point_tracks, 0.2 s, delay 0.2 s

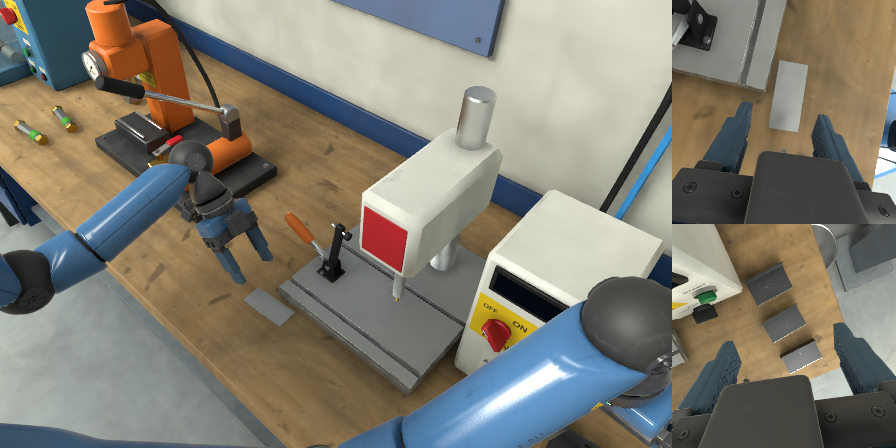R 306 215 569, 32 61 73, 57 49 -66, 94. L -159 79 974, 42 84 35, -62 54 -56, 61. Camera 824, 1 -72 -70
0: (621.5, 375.0, 0.482)
1: (566.9, 382.2, 0.606)
2: (663.0, 458.5, 0.531)
10: (219.7, 211.1, 0.932)
11: (235.3, 277.8, 0.951)
12: (266.0, 252.5, 0.997)

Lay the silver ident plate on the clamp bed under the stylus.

0: (622.0, 375.8, 0.481)
1: (567.3, 382.8, 0.606)
2: (663.5, 459.3, 0.531)
10: (217.1, 222.2, 0.935)
11: (233.1, 288.3, 0.954)
12: (263.5, 262.4, 1.000)
